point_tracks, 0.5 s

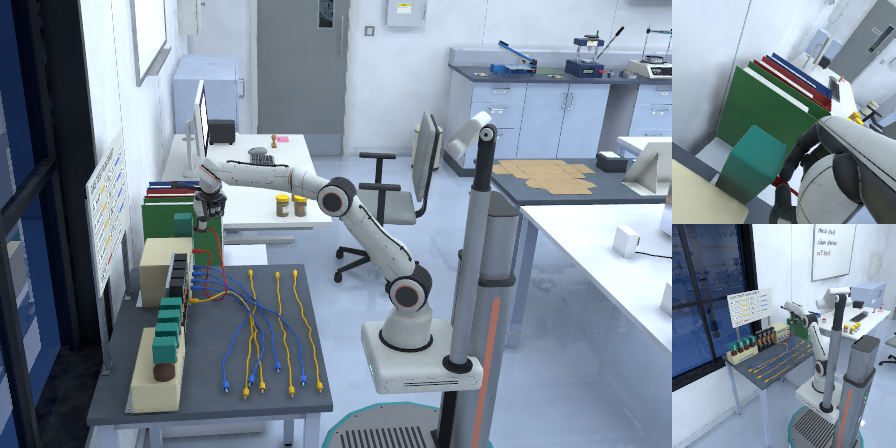R -464 22 2301, -12 92 38, -17 -39 90, 0, tips 24 52 155, 27 79 157, 10 64 89, -14 62 79, -32 60 72. Base. Camera 1109, 4 -92 -40
0: (202.0, 196.8, 2.256)
1: (200.3, 230.5, 2.292)
2: (200.3, 228.2, 2.310)
3: (0.024, 0.052, 0.155)
4: (0.027, 0.079, 0.157)
5: (0.010, 0.064, 0.089)
6: (-0.014, 0.062, 0.079)
7: (-0.032, 0.060, 0.072)
base: (0.000, 0.000, 0.000)

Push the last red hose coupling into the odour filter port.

0: (196.6, 197.2, 2.249)
1: (194.6, 230.7, 2.287)
2: (195.7, 228.4, 2.306)
3: (0.028, 0.076, 0.142)
4: (0.030, 0.057, 0.143)
6: (-0.015, 0.062, 0.078)
7: (-0.031, 0.060, 0.071)
